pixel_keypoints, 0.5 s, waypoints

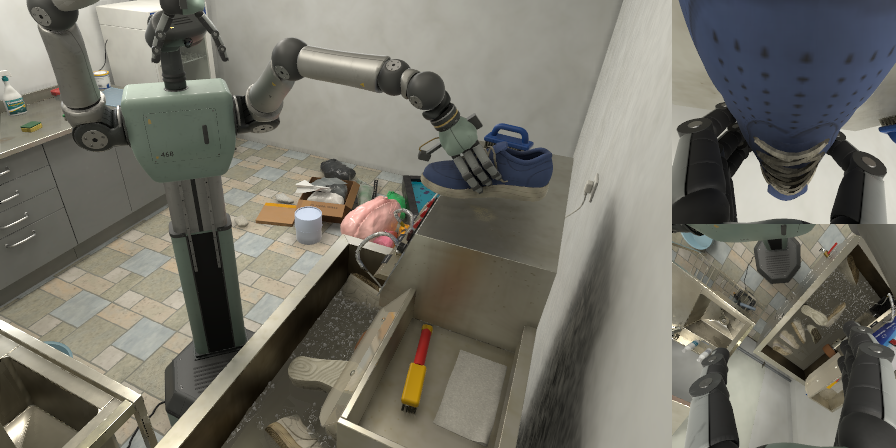R -332 -388 1037, -2 84 55, 95 -16 27, 126, tips 0 -75 145, 23 74 147, 0 74 147, -23 74 147. L 334 -117 1024, 64 67 37, 13 -57 81, 64, tips 0 46 144, 23 -43 147, 0 -35 146, -23 -32 146. Camera 1298, 1 -84 -54

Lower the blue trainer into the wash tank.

R346158503321247502387242502 L589305604618360573612375593t500464492i500520498m500521495r500520495
